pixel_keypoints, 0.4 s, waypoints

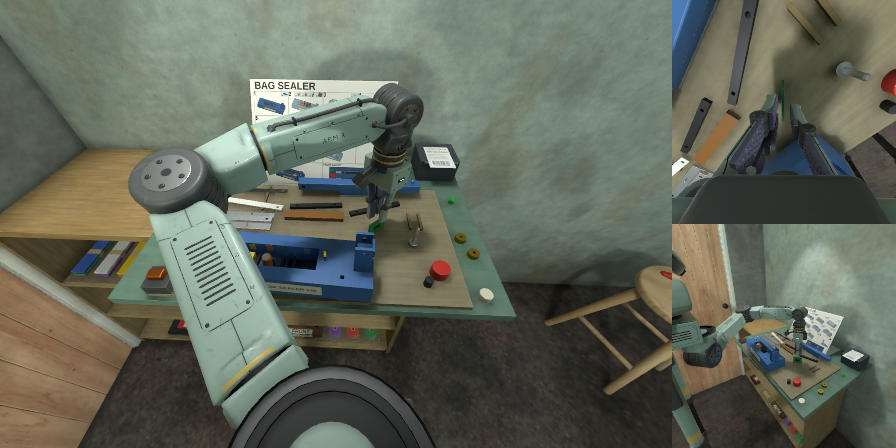R 104 -28 627, 0 69 72, 61 57 -55, 15. Base. Camera 520, 0 -69 -73

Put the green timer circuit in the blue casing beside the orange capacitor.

R547433532535485528545497529 B500500500
